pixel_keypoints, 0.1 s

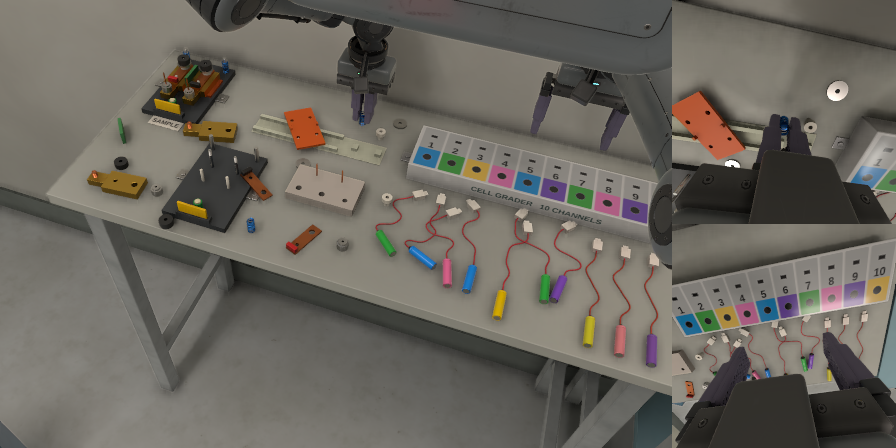R 360 -143 953, -2 64 77, 94 27 -20, 94. L 52 -210 1180, -2 64 77, 94 27 -20, 12. Base. Camera 819, 2 -64 -77

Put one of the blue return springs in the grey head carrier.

R759262500 L510249476514334478501329477 B500500500
